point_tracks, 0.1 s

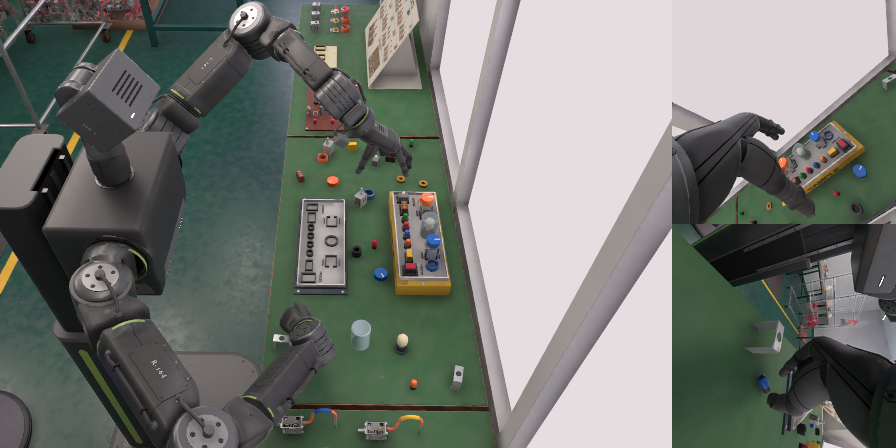R -66 225 1230, 34 20 92, -80 -44 40, 15, tips 12 20 104, 13 59 106, 6 37 62, -8 34 55, -18 33 50. L 98 -113 1187, -1 68 74, -100 -1 0, 81, tips 13 11 103, 20 -89 104, 5 -90 105, -8 -34 55, -18 -32 51. Base. Camera 1090, 1 -68 -74
0: (281.4, 323.8, 1.120)
1: (311.3, 330.1, 1.223)
2: (298.8, 321.9, 1.237)
3: (0.012, 0.020, 0.104)
4: (0.013, 0.059, 0.106)
5: (0.006, 0.037, 0.062)
6: (-0.008, 0.034, 0.055)
7: (-0.018, 0.033, 0.050)
10: (385.8, 123.4, 1.098)
11: (357.7, 169.1, 1.187)
12: (405.4, 169.6, 1.187)
13: (0.013, 0.011, 0.103)
14: (0.020, -0.089, 0.104)
15: (0.005, -0.090, 0.105)
16: (-0.008, -0.034, 0.055)
17: (-0.018, -0.032, 0.051)
base: (0.000, 0.000, 0.000)

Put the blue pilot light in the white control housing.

0: (281.9, 326.9, 1.128)
1: (311.5, 332.9, 1.231)
2: (299.0, 324.6, 1.245)
4: (0.012, 0.059, 0.106)
10: (385.9, 123.4, 1.099)
11: (357.8, 169.2, 1.187)
12: (405.5, 169.7, 1.187)
13: (0.013, 0.010, 0.103)
14: (0.019, -0.089, 0.104)
17: (-0.017, -0.032, 0.051)
